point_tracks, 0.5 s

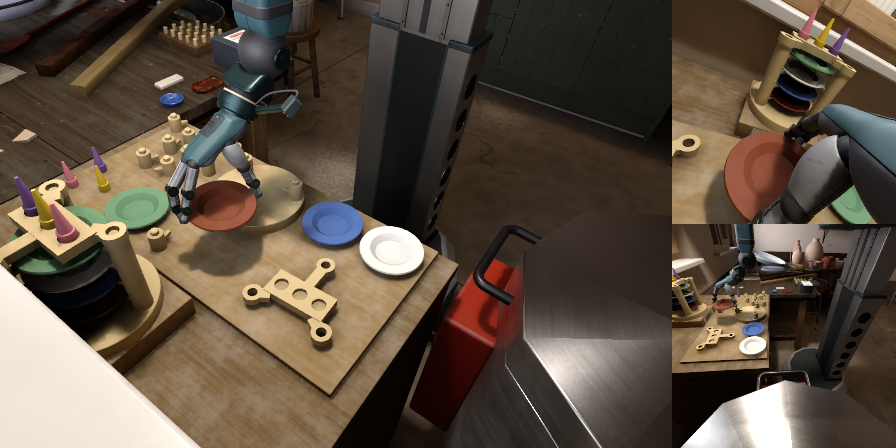R -180 -32 690, 5 87 50, -82 32 -47, 96, tips 16 -14 122, 21 106 124, 4 104 125. Camera 1294, 5 -72 -70
0: (204.1, 127.1, 0.630)
1: (253.1, 191.8, 0.717)
2: (182.4, 213.9, 0.662)
3: (0.016, -0.014, 0.122)
4: (0.021, 0.106, 0.124)
5: (0.004, 0.104, 0.125)

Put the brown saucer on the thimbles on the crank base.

0: (242.0, 91.6, 0.716)
1: (280.6, 157.1, 0.791)
2: (219.4, 168.3, 0.749)
3: (0.014, -0.009, 0.123)
4: (0.021, 0.101, 0.126)
5: (0.004, 0.098, 0.126)
